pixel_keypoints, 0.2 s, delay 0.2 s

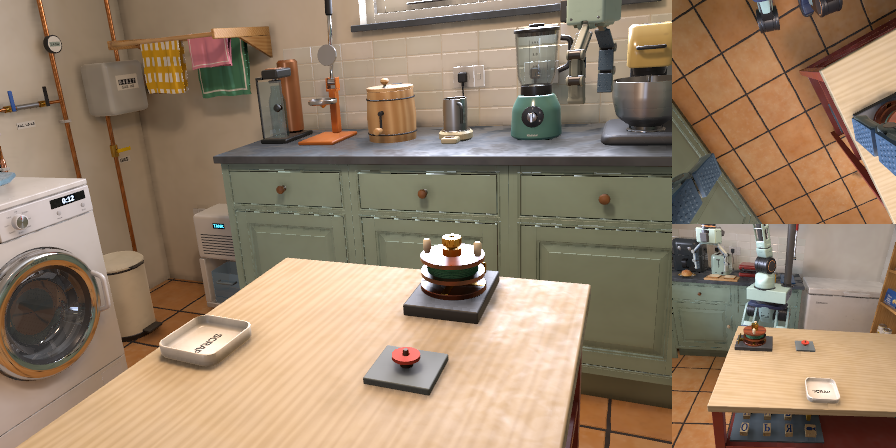R 439 -217 1015, 9 95 30, -63 29 -72, 138. Base. Camera 431, -9 -95 -30

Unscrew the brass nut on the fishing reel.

R748207496761309477729323517
